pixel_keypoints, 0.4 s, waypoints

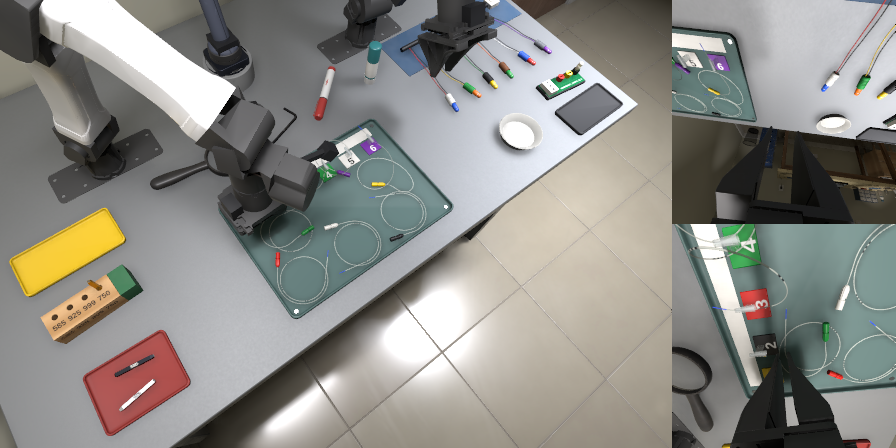R -97 -30 742, -7 42 91, 64 71 -28, 10. L 187 -279 760, 19 77 61, 87 -42 26, 30. Camera 700, 6 -41 -91

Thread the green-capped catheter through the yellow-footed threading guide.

R440426516 L600157498614259500591273500
